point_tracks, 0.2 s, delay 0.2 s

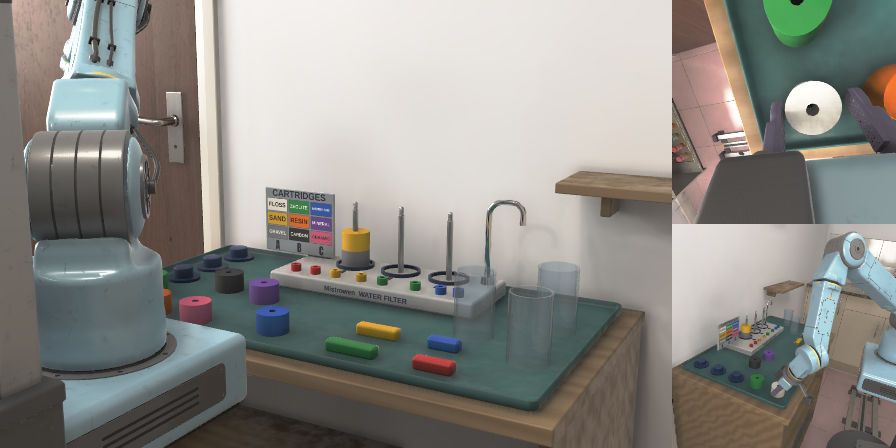R -383 104 1441, 25 75 61, 86 12 -50, 61. Base. Camera 445, 0 -98 -22
0: (72.7, 231.6, 1.367)
1: (86.8, 281.9, 1.461)
2: (122.3, 289.3, 1.420)
base: (0.000, 0.000, 0.000)

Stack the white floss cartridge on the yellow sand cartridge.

0: (73.2, 232.3, 1.366)
1: (95.5, 284.0, 1.451)
2: (115.2, 287.9, 1.428)
